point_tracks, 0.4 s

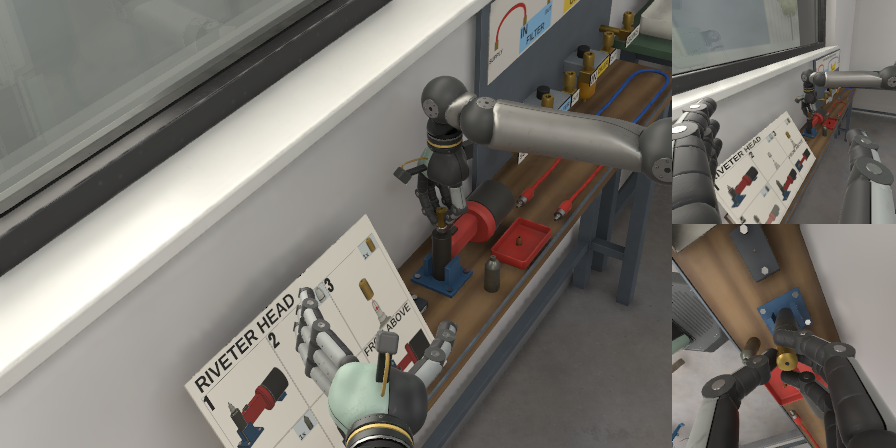R 193 -19 1556, 7 78 62, -52 -50 69, 12, tips 0 -12 144, 23 -1 142, 0 17 146, -23 2 142. L 40 104 895, 1 -57 82, 99 12 7, 126, tips 0 76 145, 23 -74 147, 0 -74 147, -23 -74 147. Base. Camera 1127, -8 -78 -62
0: (443.6, 156.8, 1.482)
1: (448.8, 217.0, 1.545)
2: (437.8, 208.2, 1.567)
3: (0.000, -0.012, 0.144)
4: (0.023, -0.001, 0.142)
5: (0.000, 0.017, 0.146)
6: (-0.023, 0.002, 0.142)
10: (377.5, 412.2, 0.797)
11: (444.3, 332.5, 0.900)
12: (303.7, 316.4, 0.890)
13: (0.000, 0.076, 0.145)
14: (0.023, -0.074, 0.147)
15: (0.000, -0.074, 0.147)
16: (-0.023, -0.074, 0.147)
base: (0.000, 0.000, 0.000)

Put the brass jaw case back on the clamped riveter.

0: (441.9, 156.6, 1.483)
1: (446.0, 217.2, 1.545)
2: (436.4, 207.0, 1.570)
3: (0.000, -0.013, 0.144)
4: (0.023, 0.000, 0.142)
5: (0.000, 0.018, 0.146)
6: (-0.023, 0.003, 0.141)
10: (376.7, 411.8, 0.797)
11: (443.6, 332.4, 0.901)
12: (303.1, 316.2, 0.891)
